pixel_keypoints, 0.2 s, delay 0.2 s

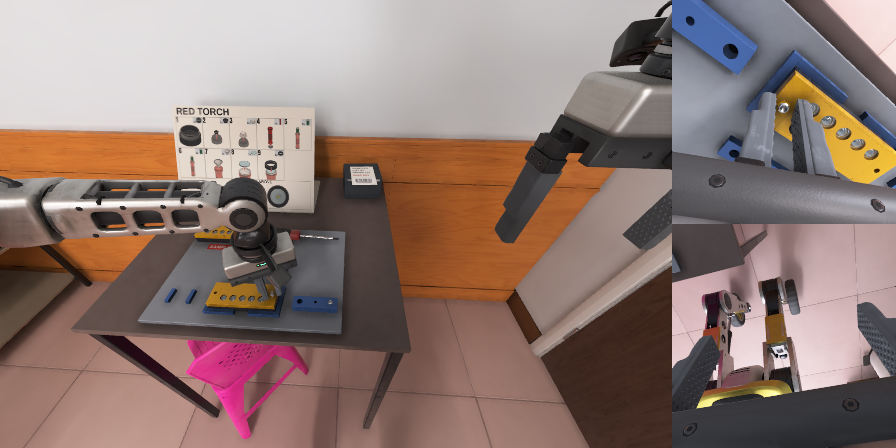R 221 5 220, 0 76 66, 100 4 -5, 110. L -128 131 472, 0 76 65, -92 26 -29, 15. Base. Camera 462, 0 -75 -66

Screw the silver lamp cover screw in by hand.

L422536501431609485438587517 B500500500
